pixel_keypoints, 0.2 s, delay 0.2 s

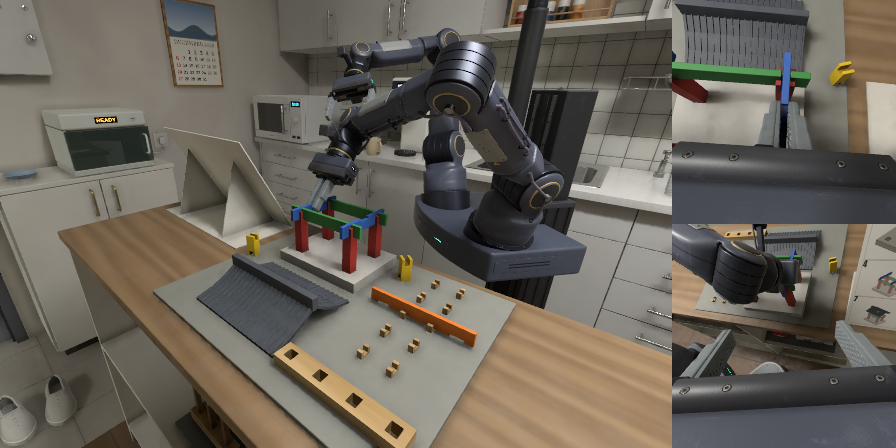R 33 -312 927, -18 89 -43, -91 2 42, 110. L -50 -46 770, -45 88 -18, -75 -26 61, 7. Base. Camera 1269, 1 -92 -38

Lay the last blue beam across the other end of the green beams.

L501404500472466506484472493 B500500500
